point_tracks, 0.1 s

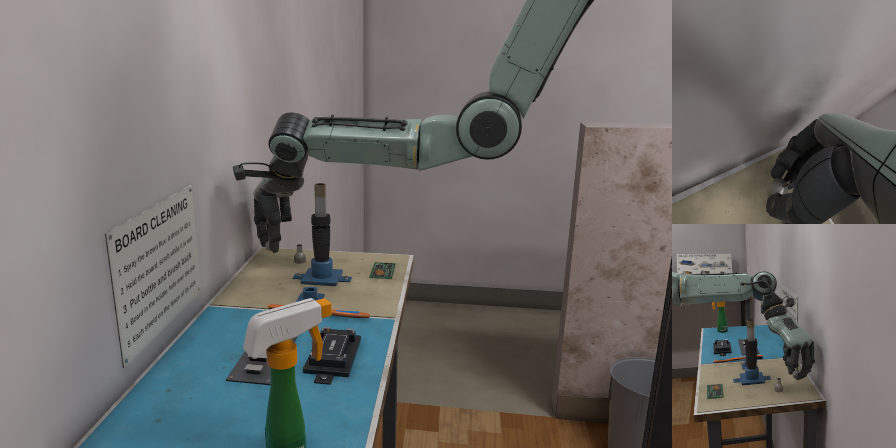R -133 34 1270, 2 96 30, -33 -27 90, 17, tips 20 36 149, 31 73 150, 8 72 150, -13 49 74. Camera 457, -2 -95 -30
0: (267.6, 182.7, 1.235)
1: (272.7, 242.0, 1.253)
2: (268.5, 236.7, 1.287)
3: (0.020, 0.036, 0.149)
4: (0.031, 0.073, 0.150)
5: (0.008, 0.072, 0.150)
6: (-0.013, 0.049, 0.074)

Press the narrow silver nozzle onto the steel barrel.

0: (270.8, 162.1, 1.218)
1: (275.8, 221.4, 1.244)
2: (271.7, 218.6, 1.263)
3: (0.020, 0.044, 0.147)
4: (0.030, 0.068, 0.149)
5: (0.008, 0.068, 0.149)
6: (-0.013, 0.049, 0.072)
